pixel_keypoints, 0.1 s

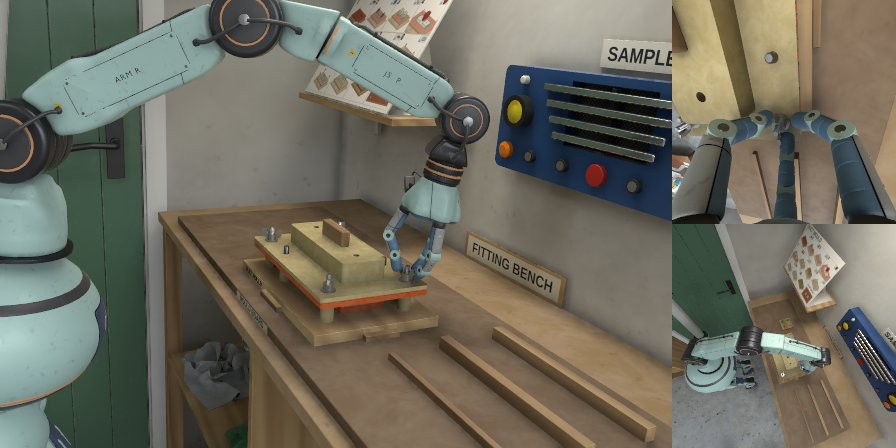R 122 70 1071, -27 92 27, 95 31 -10, 21, tips 0 -21 148, 15 9 147, -12 12 146. Base. Camera 475, 6 -96 -29

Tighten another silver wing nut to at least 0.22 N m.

R598461500565557504585570495t500507498i500500500m493495501 B500500500
